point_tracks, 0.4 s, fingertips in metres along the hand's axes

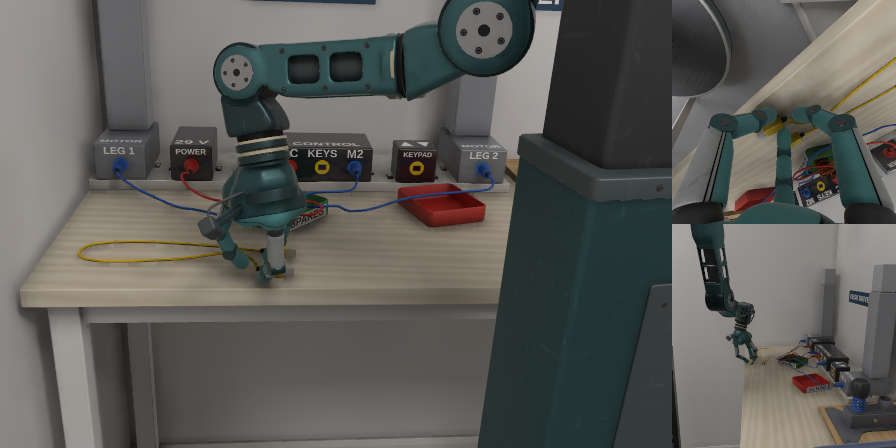R -98 48 890, -13 73 67, -40 -66 64, 23, tips 0 -20 152, 18 10 152, -17 10 152. Base. Camera 1189, 4 -92 -38
0: (263.9, 188.5, 0.810)
1: (263.9, 272.1, 0.876)
2: (252.7, 248.7, 0.904)
3 thumb: (0.000, -0.020, 0.152)
4 index: (0.018, 0.010, 0.152)
5 middle: (-0.017, 0.010, 0.152)
base: (0.000, 0.000, 0.000)

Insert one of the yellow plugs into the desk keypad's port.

0: (267.7, 180.5, 0.832)
1: (265.5, 269.3, 0.885)
2: (254.5, 248.9, 0.916)
4 index: (0.018, 0.010, 0.153)
5 middle: (-0.017, 0.010, 0.153)
base: (0.000, 0.000, -0.001)
